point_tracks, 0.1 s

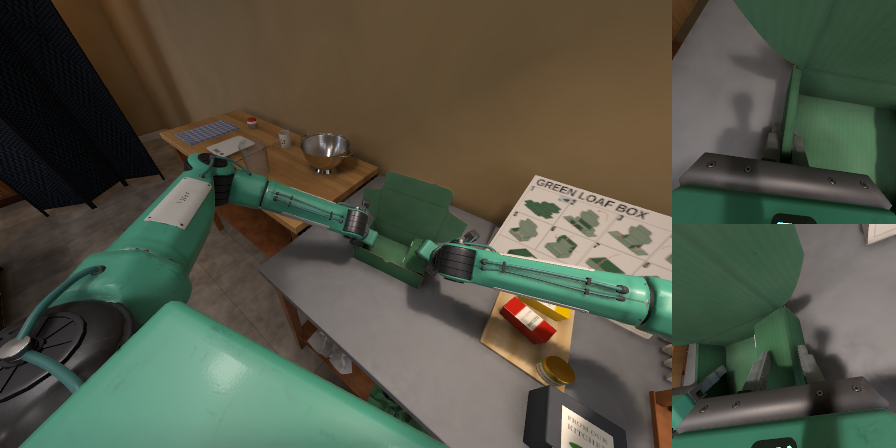R 284 102 699, 9 9 99, 78 61 -12, 41. L 105 56 823, 27 27 93, 85 39 -36, 9. Base. Head 24 45. Camera 646, 0 -70 -71
0: (440.7, 258.4, 0.580)
1: (417.9, 249.7, 0.703)
2: (434.2, 262.0, 0.695)
10: (358.0, 230.5, 0.712)
11: (367.2, 240.0, 0.818)
12: (360.1, 236.6, 0.829)
base: (0.000, 0.000, 0.000)
head: (0.420, 0.786)

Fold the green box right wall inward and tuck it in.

0: (437.9, 258.6, 0.593)
1: (417.4, 251.8, 0.715)
2: (431.7, 262.1, 0.707)
10: (358.3, 233.6, 0.717)
11: (367.1, 241.3, 0.824)
12: (360.4, 238.1, 0.834)
